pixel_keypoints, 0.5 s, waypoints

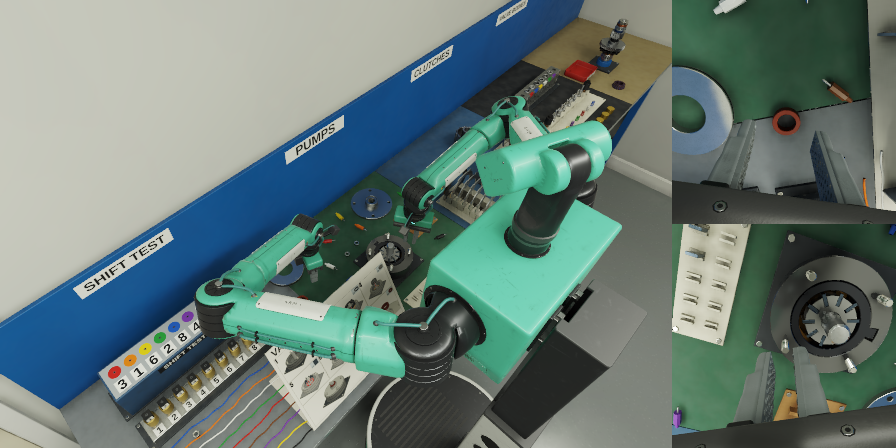R 233 46 1382, 2 63 77, -96 -21 20, 16. L -78 147 1351, 2 64 77, 40 70 -59, 45. Base. Camera 1273, -2 -64 -77

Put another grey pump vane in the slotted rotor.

R593537505592568510583574499 L471535500 B500500500
